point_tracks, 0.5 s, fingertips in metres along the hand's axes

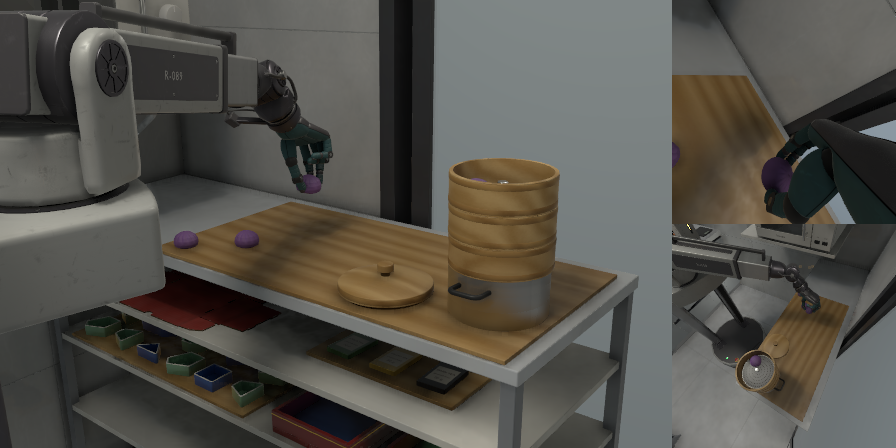R -52 -82 1501, 22 95 21, 43 -29 86, 39, tips 15 18 122, 23 71 122, 6 72 123, -9 31 77, -18 32 69. Base. Camera 523, -2 -95 -31
0: (293.4, 118.4, 1.475)
1: (300.8, 183.8, 1.476)
2: (314.8, 176.3, 1.526)
3 thumb: (0.015, 0.018, 0.122)
4 index: (0.023, 0.071, 0.122)
5 middle: (0.006, 0.072, 0.123)
6 ring: (-0.009, 0.031, 0.077)
7 little: (-0.018, 0.032, 0.069)
base: (0.000, 0.000, 0.000)

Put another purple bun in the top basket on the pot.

0: (327.8, 89.5, 1.387)
1: (331.4, 159.2, 1.388)
2: (350.3, 153.0, 1.430)
3 thumb: (0.015, 0.020, 0.122)
4 index: (0.023, 0.070, 0.122)
5 middle: (0.006, 0.072, 0.122)
6 ring: (-0.009, 0.030, 0.076)
